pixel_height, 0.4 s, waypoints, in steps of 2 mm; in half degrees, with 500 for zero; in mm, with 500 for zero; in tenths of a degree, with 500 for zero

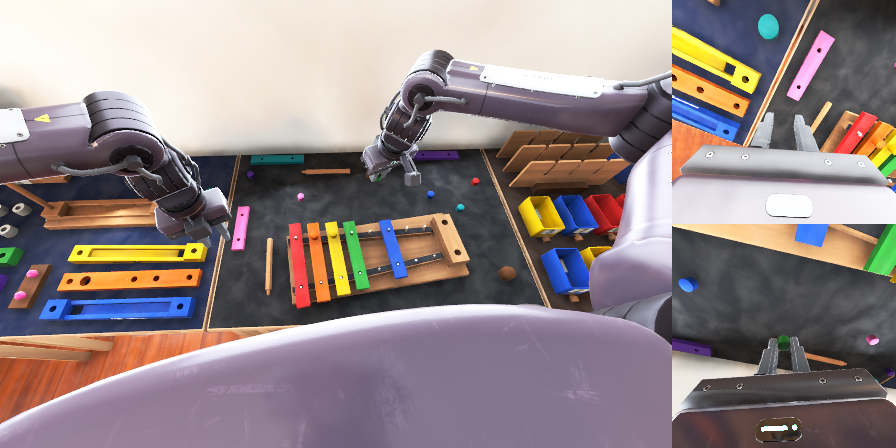R 106 522 440, -11 97 23, -91 0 -42, 17. L -253 500 251, 0 100 0, 91 0 41, 30. Base. Camera 1363, 0 87 49, 100 0 0

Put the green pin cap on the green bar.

R359210420499478500483 L215237431 B500500500
